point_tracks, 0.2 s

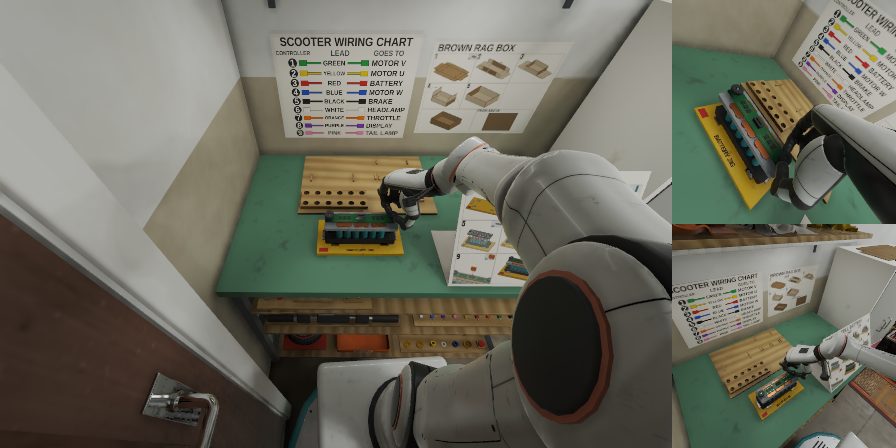R 160 -17 739, -2 66 75, -44 -68 59, 8, tips 24 46 154, 25 87 156, 9 63 90, -15 60 80, -31 59 72. Base. Camera 635, 0 -66 -75
0: (401.2, 183.9, 0.649)
1: (395.1, 220.4, 0.731)
2: (389.4, 213.7, 0.747)
3: (0.024, 0.046, 0.154)
4: (0.025, 0.087, 0.156)
5: (0.009, 0.063, 0.090)
6: (-0.015, 0.060, 0.080)
7: (-0.031, 0.059, 0.072)
base: (0.000, 0.000, 0.000)

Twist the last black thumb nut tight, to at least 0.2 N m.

0: (401.3, 184.7, 0.646)
1: (394.1, 220.1, 0.731)
2: (391.2, 215.0, 0.743)
3: (0.026, 0.054, 0.150)
4: (0.027, 0.078, 0.152)
5: (0.009, 0.064, 0.089)
6: (-0.015, 0.061, 0.079)
7: (-0.030, 0.059, 0.072)
